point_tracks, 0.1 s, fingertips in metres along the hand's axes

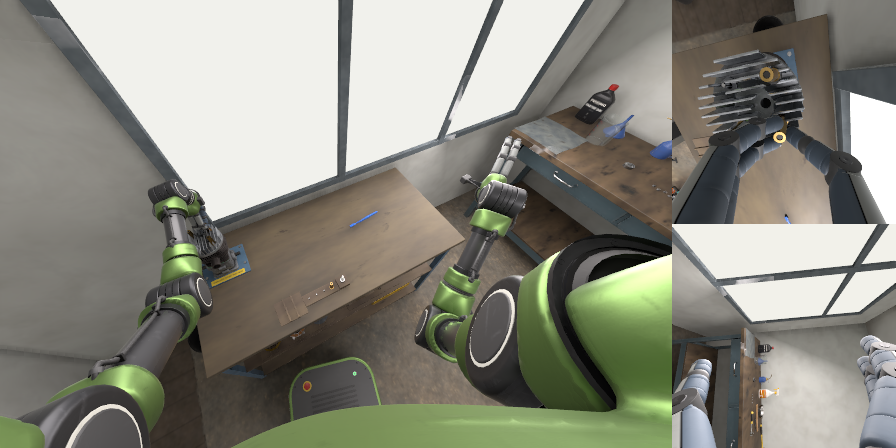R 487 -180 725, 46 -73 51, 0 -57 -82, 126, tips 0 -87 139, 12 86 140, -12 85 140. L -506 -2 916, -1 62 79, -19 -77 60, 2, tips 0 10 145, 12 -9 146, -12 -10 146. Base. Camera 1029, 0 -57 -82
0: (489.7, 190.1, 0.665)
1: (482.6, 181.2, 0.785)
2: (509.2, 143.9, 0.665)
3 thumb: (0.000, -0.087, 0.139)
4 index: (0.012, 0.086, 0.140)
5 middle: (-0.012, 0.085, 0.140)
10: (188.9, 200.9, 0.822)
11: (204.1, 220.2, 0.923)
12: (203.2, 224.6, 0.910)
13 thumb: (0.000, 0.010, 0.145)
14 index: (0.012, -0.009, 0.146)
15 middle: (-0.012, -0.010, 0.146)
base: (0.000, 0.000, 0.000)

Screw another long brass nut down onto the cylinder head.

0: (489.8, 190.1, 0.664)
1: (482.7, 181.2, 0.785)
2: (509.3, 144.0, 0.665)
4 index: (0.012, 0.087, 0.139)
5 middle: (-0.012, 0.086, 0.139)
10: (188.8, 200.9, 0.822)
11: (204.1, 219.8, 0.924)
12: (203.1, 225.1, 0.908)
13 thumb: (0.000, 0.012, 0.145)
14 index: (0.012, -0.012, 0.146)
15 middle: (-0.012, -0.013, 0.146)
